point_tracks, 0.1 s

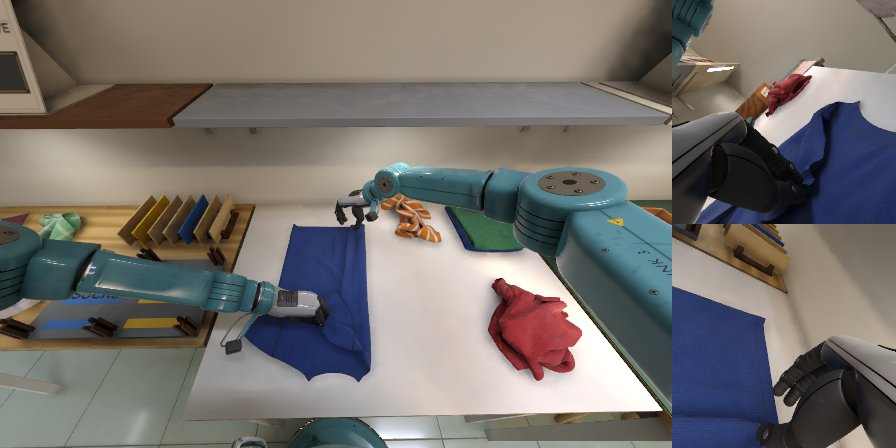R 40 -1 681, 0 70 72, -78 -45 44, 32, tips 15 24 124, 21 70 126, 4 70 125. L -39 225 524, 37 62 69, -92 32 21, 0, tips 15 -39 125, 22 -51 126, 8 -49 125. Base. Head -1 46. Camera 1338, 0 -70 -72
0: (350.1, 191.0, 0.595)
1: (355.1, 226.4, 0.670)
2: (341.5, 218.8, 0.693)
3: (0.015, 0.024, 0.124)
4: (0.021, 0.070, 0.126)
5: (0.004, 0.070, 0.125)
10: (292.5, 299.7, 0.441)
11: (314.6, 320.1, 0.526)
12: (322.3, 318.2, 0.522)
13: (0.015, -0.039, 0.125)
14: (0.022, -0.051, 0.126)
15: (0.008, -0.049, 0.125)
base: (0.000, 0.000, 0.000)
head: (-0.017, 0.800)

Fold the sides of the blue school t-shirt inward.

3: (0.015, 0.023, 0.125)
10: (292.5, 299.7, 0.441)
11: (314.3, 320.2, 0.527)
12: (322.6, 318.1, 0.522)
13: (0.015, -0.030, 0.124)
14: (0.021, -0.065, 0.126)
15: (0.005, -0.066, 0.125)
